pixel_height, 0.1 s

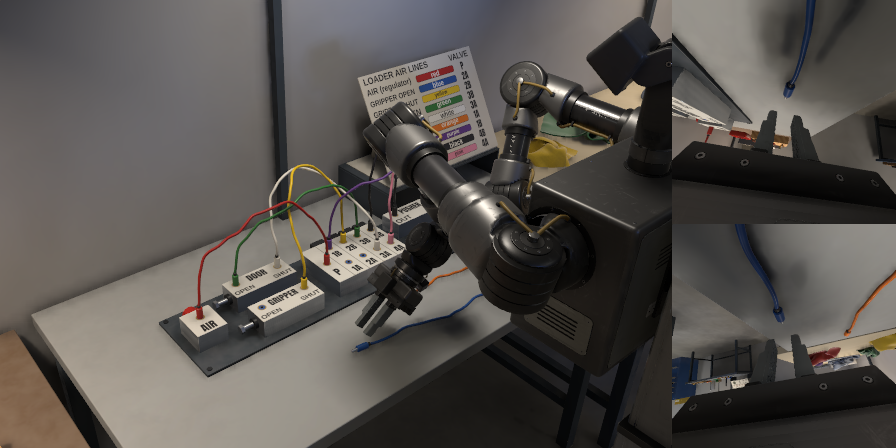R 523 942 1407, 60 71 37, -53 0 85, 21. L 63 941 1125, -61 71 -36, 51 1 -86, 21. Base. Camera 1002, 0 53 85, 100 0 0

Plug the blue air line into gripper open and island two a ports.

R553257036501501501500 L365334037 B500500500
